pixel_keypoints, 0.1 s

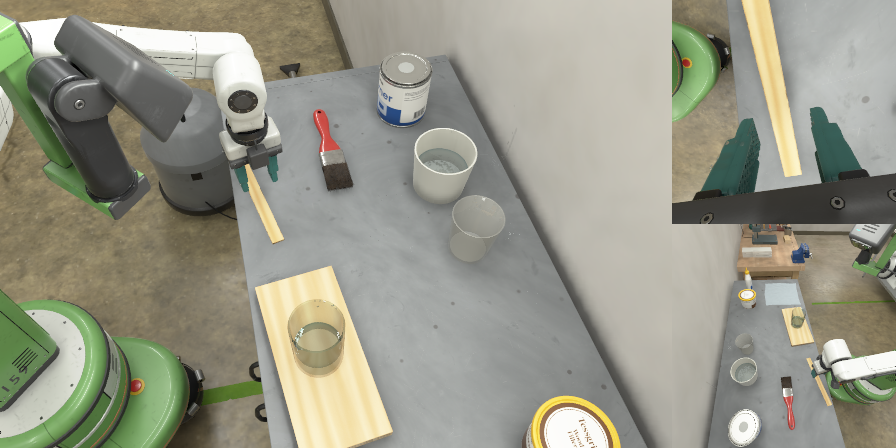R -146 -87 1034, 1 56 83, 91 -35 22, 46. Camera 872, 0 -56 -83

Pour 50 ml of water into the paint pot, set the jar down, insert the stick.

R414367499
